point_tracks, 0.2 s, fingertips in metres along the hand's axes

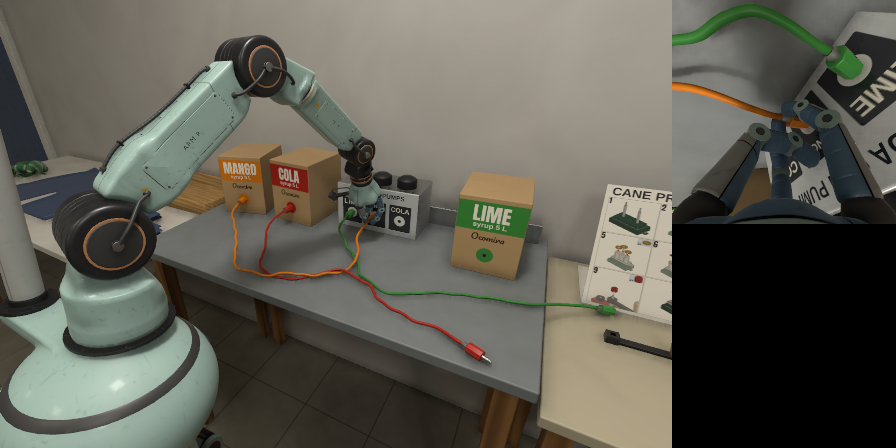R 101 -13 1083, 19 71 68, 46 -68 58, 17, tips 0 28 101, 11 -1 146, -10 -2 145. Base. Camera 532, -2 -90 -44
0: (362.7, 188.0, 1.002)
1: (365.7, 222.8, 1.072)
2: (370.7, 214.6, 1.094)
3 thumb: (0.000, 0.028, 0.101)
4 index: (0.011, -0.001, 0.146)
5 middle: (-0.010, -0.002, 0.145)
base: (0.000, 0.000, 0.000)

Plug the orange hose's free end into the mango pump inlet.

0: (364.1, 186.7, 1.010)
1: (367.2, 221.3, 1.081)
2: (372.3, 212.6, 1.103)
3 thumb: (0.000, 0.028, 0.102)
4 index: (0.004, 0.013, 0.147)
5 middle: (-0.006, 0.013, 0.148)
